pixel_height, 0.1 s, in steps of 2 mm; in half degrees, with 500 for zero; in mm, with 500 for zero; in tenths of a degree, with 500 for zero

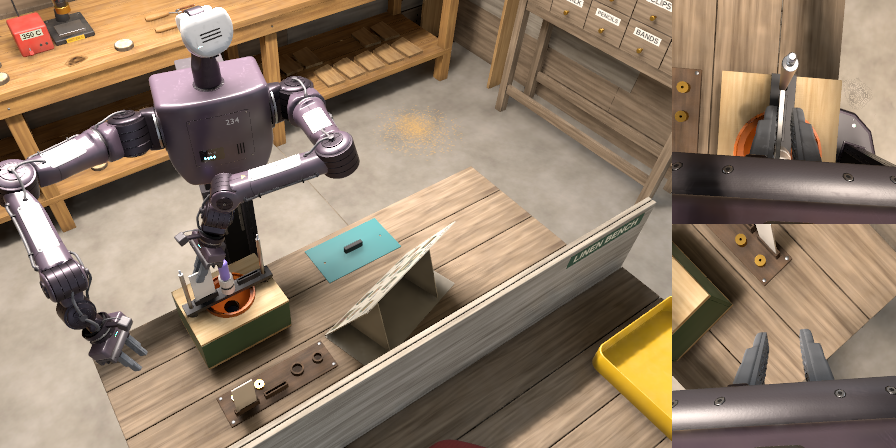R -480 1228 716, 42 91 -4, -10 0 -99, 30. L -378 1233 970, -36 91 -22, -54 0 84, 13. Base. Camera 2231, -1 73 68, 100 1 0

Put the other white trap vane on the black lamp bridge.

R137358501500500500500 L196270508500500500496 B500500500
